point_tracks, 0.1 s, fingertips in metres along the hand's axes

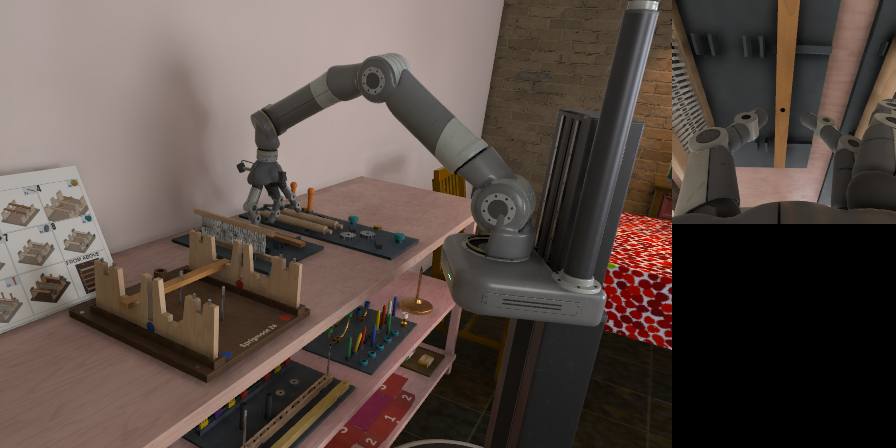R -209 -15 1561, -8 95 31, 53 -22 82, 44, tips 0 -35 176, 30 121 161, 0 33 178, -30 125 156. Base. Camera 543, 9 -95 -30
0: (265.1, 177.8, 1.525)
1: (256.1, 220.2, 1.535)
2: (270.3, 215.6, 1.588)
3 thumb: (0.000, -0.035, 0.176)
4 index: (0.030, 0.121, 0.161)
5 middle: (0.000, 0.033, 0.178)
6 ring: (-0.030, 0.125, 0.156)
base: (0.000, 0.000, 0.000)

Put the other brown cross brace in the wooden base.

0: (264.8, 182.0, 1.527)
1: (257.7, 223.7, 1.544)
2: (268.3, 220.2, 1.584)
3 thumb: (0.000, -0.025, 0.176)
4 index: (0.030, 0.125, 0.157)
5 middle: (0.000, 0.023, 0.178)
6 ring: (-0.030, 0.125, 0.157)
